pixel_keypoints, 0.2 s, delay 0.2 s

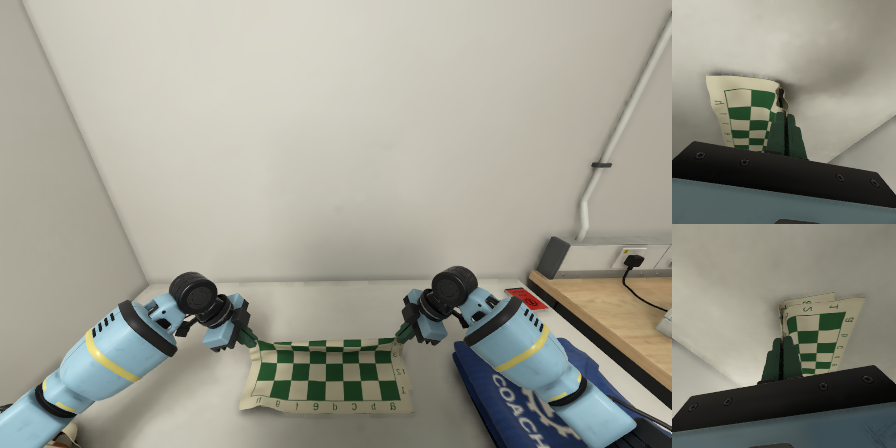R 167 287 570, -37 77 52, 5 57 -82, 2. L -213 295 564, 35 76 55, -3 -58 82, 2. Base. Head 0 25. Camera 1442, 0 -91 -42

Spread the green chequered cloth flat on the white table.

R582619593559658566560666577 L396627595421665565420672577 B500500500 E500501
